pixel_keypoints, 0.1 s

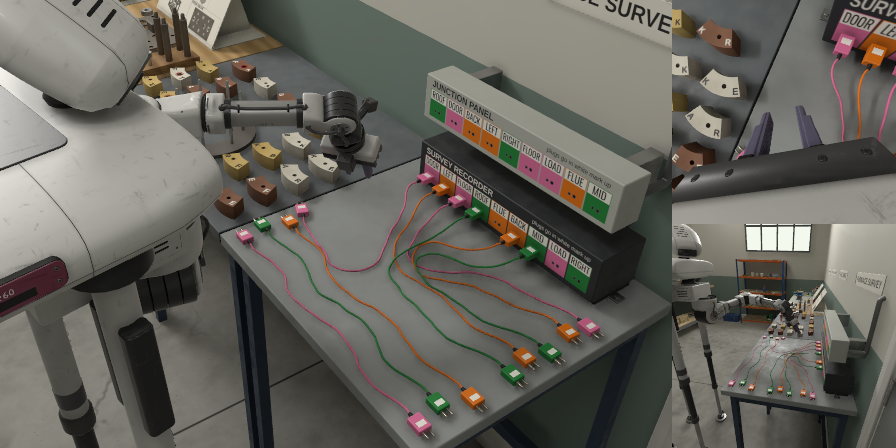R 48 -114 1551, 18 40 90, 93 21 -29, 33. Base. Camera 941, 0 -80 -60

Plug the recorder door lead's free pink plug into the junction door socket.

R498382491491421491515425496
